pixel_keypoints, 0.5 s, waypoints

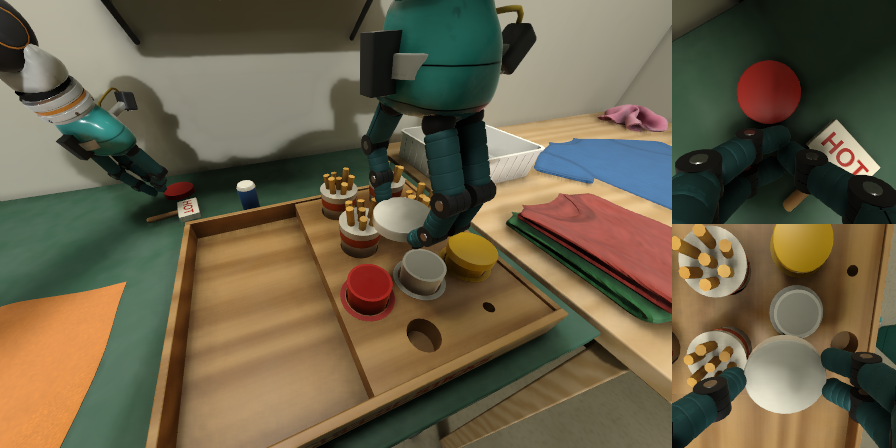R 65 -15 224, 6 76 64, 43 56 -71, 50, tips 0 -34 145, 12 33 146, -12 33 146. L -327 -71 429, 8 51 86, 97 16 -18, 0, tips 0 4 145, 12 -4 147, -12 -6 146. Base. Head -20 40. Camera 272, 0 -76 -64

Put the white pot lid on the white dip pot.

R641347668582503577616553633t500507498i500496500m500494499 L258357500t500498499i500502499m500500499 B500500500
